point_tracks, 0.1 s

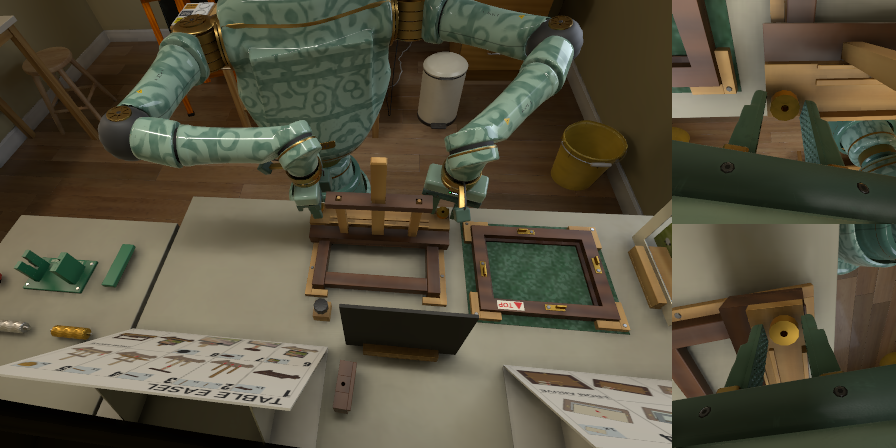R -41 -41 827, 15 47 87, 1 -88 47, 33. L 233 -29 791, 4 46 89, -94 -27 19, 33. Base. Camera 1584, -8 -58 -81
0: (305.3, 173.9, 0.722)
1: (316.5, 215.1, 0.814)
2: (317.3, 195.0, 0.839)
10: (456.8, 177.8, 0.684)
11: (430.6, 206.2, 0.795)
12: (455.1, 212.6, 0.786)
base: (0.000, 0.000, 0.000)

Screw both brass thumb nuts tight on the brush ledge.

0: (305.7, 173.7, 0.723)
1: (317.9, 215.0, 0.814)
2: (316.1, 195.3, 0.840)
10: (456.9, 177.9, 0.683)
11: (430.5, 207.5, 0.793)
12: (455.4, 211.4, 0.786)
